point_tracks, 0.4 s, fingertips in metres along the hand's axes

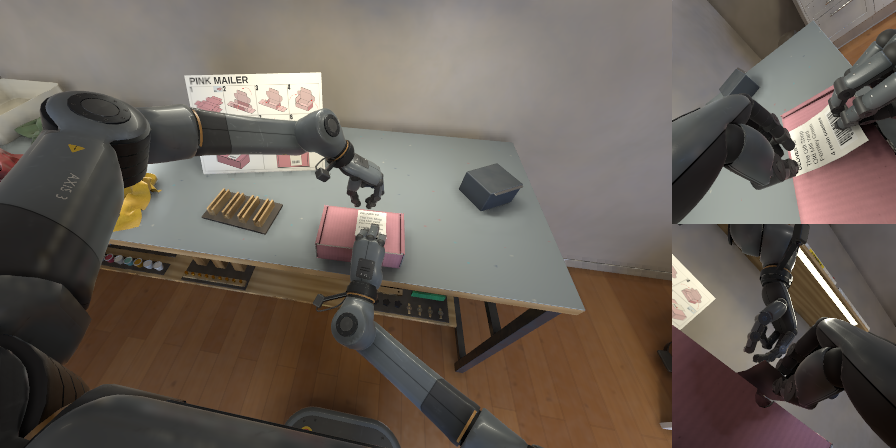R 82 27 651, 30 -42 86, 6 -89 -45, 0, tips 16 39 123, 24 51 125, 6 52 123, -14 43 56. L 70 -56 688, -1 63 78, -100 3 -3, 11, tips 17 -33 124, 25 -61 125, 6 -61 125, -13 -40 66. Base. Head 10 50. Camera 609, 0 -64 -77
0: (357.8, 261.0, 0.548)
1: (368.7, 237.8, 0.656)
2: (369.7, 230.6, 0.647)
3 thumb: (0.016, 0.039, 0.123)
4 index: (0.024, 0.051, 0.125)
5 middle: (0.006, 0.052, 0.123)
6 ring: (-0.014, 0.043, 0.056)
10: (367.3, 163.1, 0.595)
11: (356.4, 201.1, 0.687)
12: (368.7, 200.8, 0.688)
13 thumb: (0.017, -0.033, 0.124)
14 index: (0.025, -0.061, 0.125)
15 middle: (0.006, -0.061, 0.125)
16 ring: (-0.013, -0.040, 0.066)
base: (0.000, 0.000, 0.000)
head: (0.174, 0.874)

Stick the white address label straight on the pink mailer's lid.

0: (357.8, 260.6, 0.548)
1: (368.6, 237.6, 0.656)
2: (369.6, 230.4, 0.647)
3 thumb: (0.018, 0.050, 0.119)
4 index: (0.023, 0.044, 0.122)
5 middle: (0.006, 0.048, 0.121)
6 ring: (-0.013, 0.043, 0.056)
10: (374.5, 169.9, 0.601)
11: (362.8, 206.6, 0.694)
12: (375.0, 206.3, 0.695)
14 index: (0.025, -0.060, 0.125)
15 middle: (0.006, -0.061, 0.124)
16 ring: (-0.013, -0.041, 0.066)
